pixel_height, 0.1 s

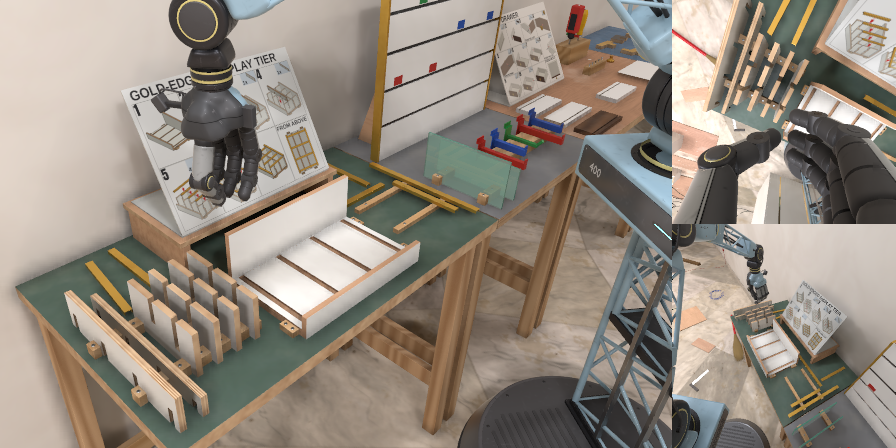R -169 483 833, 1 100 0, 33 0 94, 8, tips 0 -16 173, 30 15 176, 0 15 176, -30 15 176. Base. Camera 768, 2 55 84, 100 -3 0

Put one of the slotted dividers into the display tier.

R217203245500534501513t500494504i500506502m500506502r500506502
